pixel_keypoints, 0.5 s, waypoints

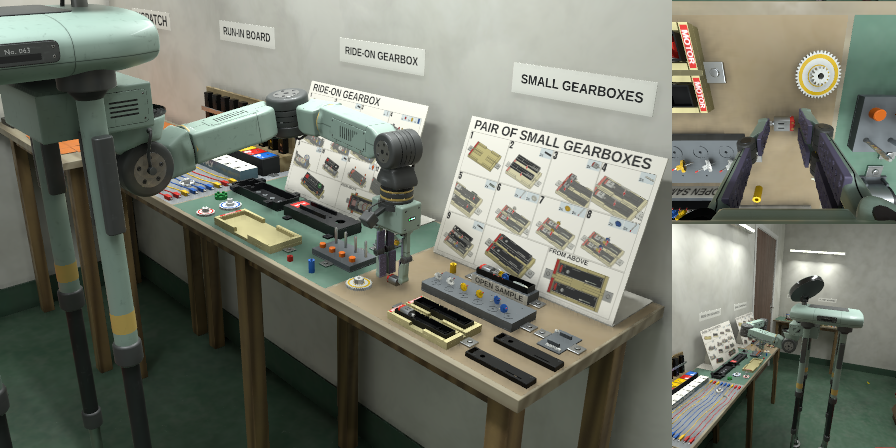R 115 90 1379, 1 93 37, -64 -28 71, 36. Base. Camera 628, -1 -93 -37

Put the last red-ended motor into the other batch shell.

R559482500563571506551562495 B500500500
